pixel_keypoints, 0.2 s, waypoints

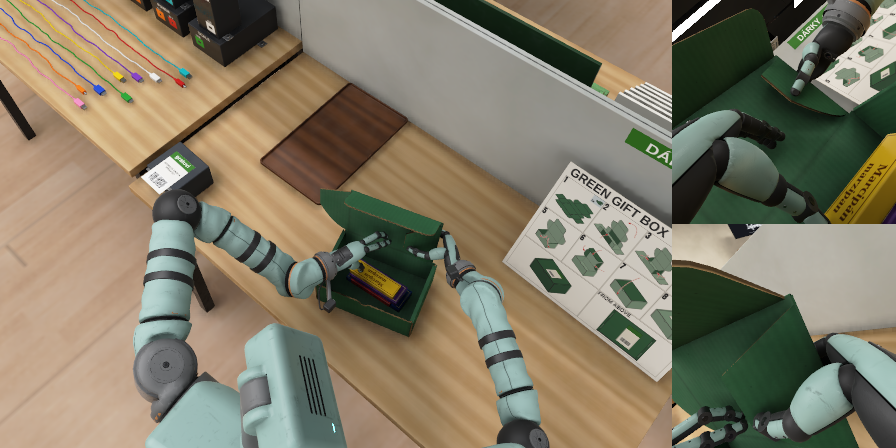R 175 35 1379, -88 -18 44, 40 -78 48, 31, tips 13 15 105, 18 58 105, 3 59 104. L 84 70 1424, 59 6 81, -61 70 39, 81, tips 15 8 102, 18 -88 105, 3 -90 105. Base. Camera 1356, -1 -52 -85

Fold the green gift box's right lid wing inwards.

R631536502575532503582510500t500506499i500496500m500497500 L505545503522568503550523502t500506498i500498500m500500500 B500500500
